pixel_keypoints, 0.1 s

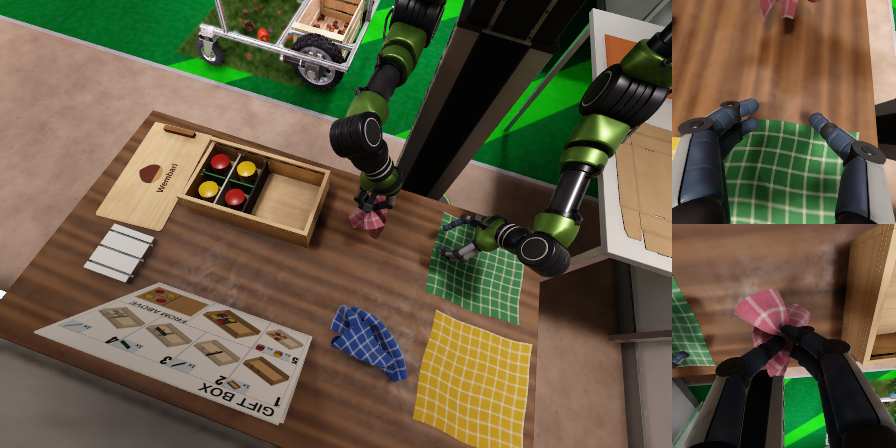R 88 -46 752, -7 41 91, -94 -33 8, 0, tips 0 -7 146, 12 5 147, -12 6 148. L 296 41 813, -65 16 74, 31 -83 46, 56, tips 0 37 146, 12 -35 146, -12 -36 146. Base. Camera 813, 7 -41 -91

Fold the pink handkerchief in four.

R540429501535471501527467501t500517491i500487494m500485493 L639509514596495507590534504t500500500i500500500m500500500 B500500500
